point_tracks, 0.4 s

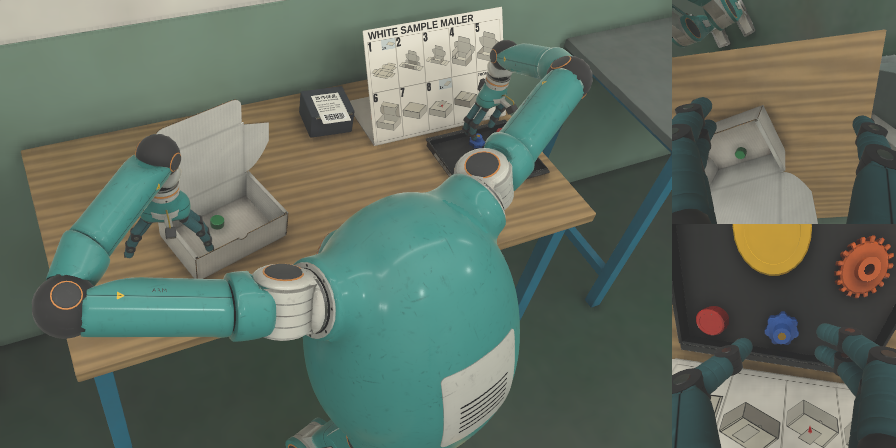R 389 -257 1962, -10 66 74, -78 41 -47, 60, tips 0 -39 145, 12 38 146, -12 38 147. L -317 42 1398, -9 67 74, -96 13 -23, 126, tips 0 76 146, 12 -74 147, -12 -74 147. Base. Camera 2123, 10 -66 -75
0: (492.3, 91.3, 1.873)
1: (490.9, 121.9, 1.981)
2: (470.3, 132.2, 1.943)
3: (0.000, -0.039, 0.145)
4: (0.012, 0.038, 0.146)
5: (-0.012, 0.038, 0.147)
10: (163.2, 201.7, 1.309)
11: (129.0, 250.4, 1.381)
12: (207.0, 239.9, 1.415)
13: (0.000, 0.076, 0.146)
14: (0.012, -0.074, 0.147)
15: (-0.012, -0.074, 0.147)
base: (0.000, 0.000, 0.000)

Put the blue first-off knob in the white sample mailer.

0: (491.7, 94.6, 1.883)
1: (490.1, 125.0, 1.991)
2: (470.0, 135.1, 1.954)
4: (0.012, 0.037, 0.146)
5: (-0.012, 0.037, 0.147)
13: (0.000, 0.075, 0.146)
14: (0.012, -0.074, 0.146)
